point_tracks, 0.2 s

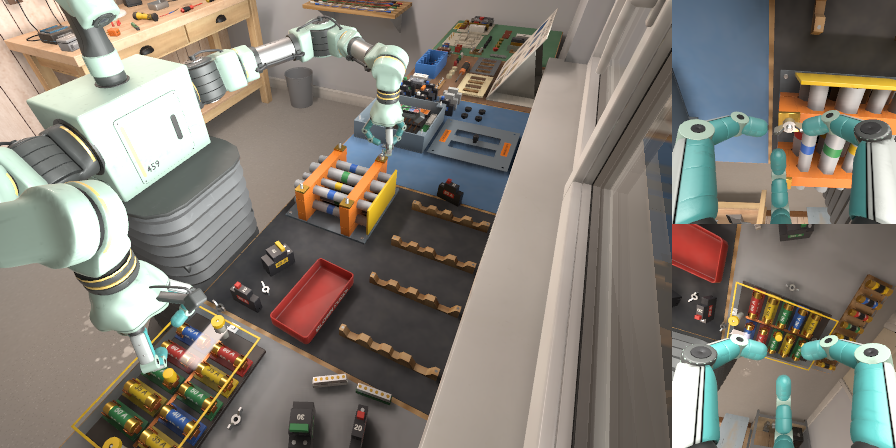R -255 166 529, 3 71 70, -62 57 -55, 42, tips 0 -29 133, 25 14 132, -25 14 133. L 142 -223 1062, 4 71 70, 9 70 -71, 39, tips 0 30 132, 24 -14 132, -17 -17 130. Base. Camera 1492, -4 -71 -70
0: (124.2, 289.1, 0.444)
1: (178.3, 322.0, 0.545)
2: (141.1, 353.2, 0.512)
3: (0.000, -0.029, 0.133)
4: (0.025, 0.014, 0.132)
5: (-0.025, 0.014, 0.133)
10: (386.1, 108.8, 0.978)
11: (385.4, 152.6, 1.041)
12: (381.7, 141.6, 1.083)
13: (0.000, 0.030, 0.132)
14: (0.024, -0.014, 0.132)
15: (-0.017, -0.017, 0.130)
base: (0.000, 0.000, 0.000)

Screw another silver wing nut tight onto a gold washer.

0: (123.9, 289.1, 0.444)
1: (178.1, 322.0, 0.545)
2: (141.0, 353.1, 0.512)
10: (377.1, 106.9, 0.938)
11: (379.1, 152.9, 1.000)
12: (371.2, 140.8, 1.045)
13: (0.000, 0.031, 0.132)
14: (0.027, -0.015, 0.132)
15: (-0.025, -0.016, 0.132)
